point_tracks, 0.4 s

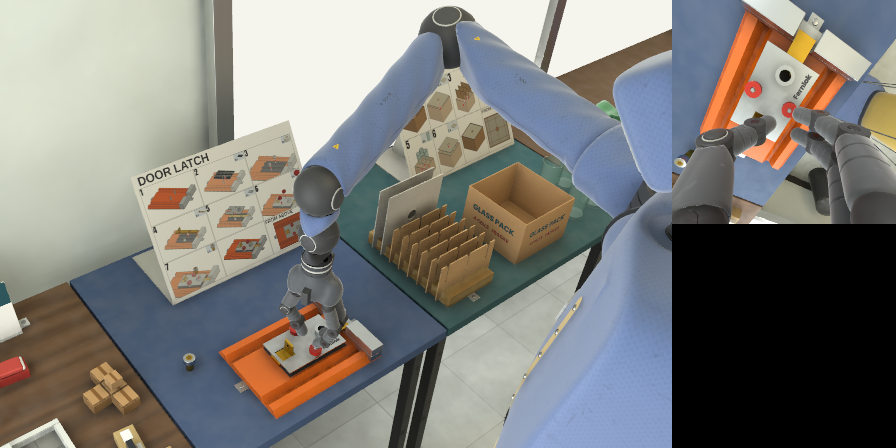R -49 219 1593, -7 77 64, 91 31 -27, 20, tips 0 -22 177, 15 20 178, -15 20 178. Base. Camera 1283, 7 -77 -64
0: (313.8, 288.4, 1.516)
1: (302.1, 327.1, 1.598)
2: (319.6, 333.7, 1.587)
3: (0.000, -0.022, 0.177)
4: (0.015, 0.020, 0.178)
5: (-0.015, 0.020, 0.178)
base: (0.000, 0.000, 0.000)

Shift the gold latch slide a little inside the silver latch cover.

0: (310.9, 286.6, 1.512)
1: (302.2, 322.9, 1.600)
2: (313.9, 335.0, 1.577)
4: (0.015, 0.021, 0.178)
